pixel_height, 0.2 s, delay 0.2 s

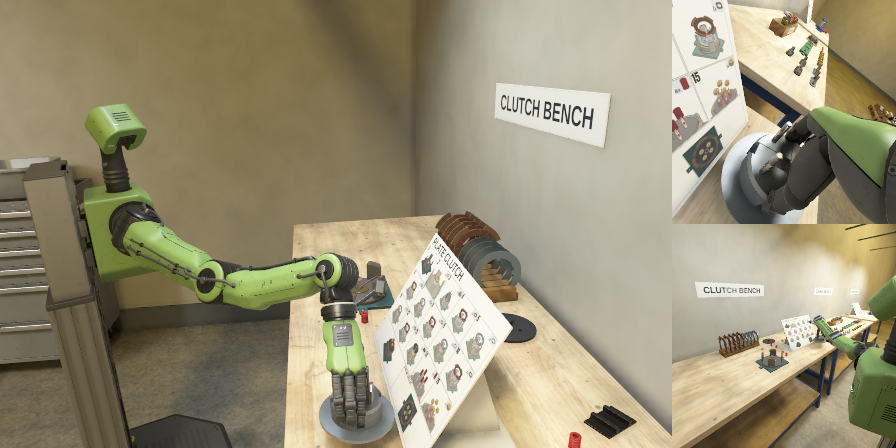R 6 560 709, 1 100 1, 6 1 -100, 74, tips 15 6 125, 21 93 127, 4 97 125, -12 94 122. Base. Camera 646, -2 32 95, 100 5 0

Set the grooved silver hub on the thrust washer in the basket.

R352385112500500500485t503543491i499480501m501481499r500500500 B500500500
